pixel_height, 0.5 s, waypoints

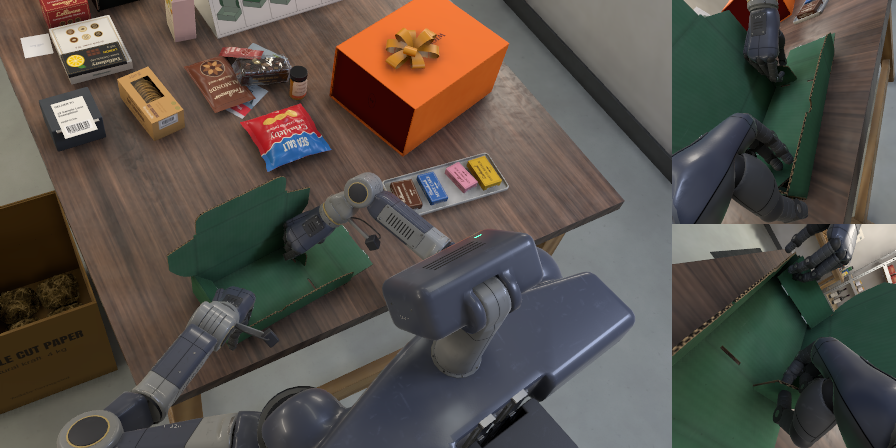R 57 1464 932, -22 95 21, -80 -5 -60, 0, tips 16 37 105, 19 51 107, 7 45 61, -10 43 56, -22 42 51. L -51 1433 730, 0 100 2, -27 2 -96, 44, tips 13 0 124, 19 -58 126, -1 -60 129, -10 -41 63, -22 -39 57. Base. Camera 1496, 8 82 57, 100 -10 0

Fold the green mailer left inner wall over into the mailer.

R295255019499500500500t505522486i505479483m500499502r500500500l500500500 L240317062500438500496t499500500i500500500m502509500r500501500l500500500 B500500500
